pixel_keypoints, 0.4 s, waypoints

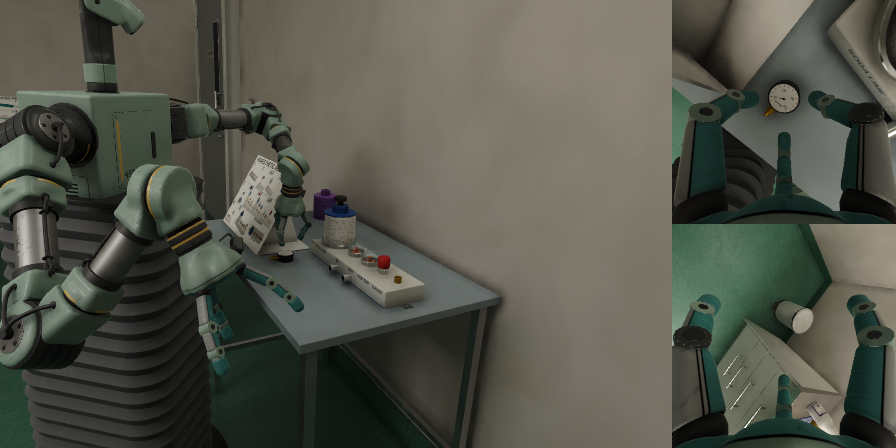R -130 161 677, 48 86 15, 59 -19 -79, 142, tips 0 -82 147, 71 41 147, -71 41 147. L -153 39 1443, -12 87 48, 97 1 22, 64, tips 0 40 147, 34 -20 146, -35 -20 147. Base. Camera 547, 5 -96 -29

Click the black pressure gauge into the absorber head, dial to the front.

R370559499391661499438661499t500500500i500500500m500500500 L453476507463526510435525505t500500499i500500500m499500499 B500501500
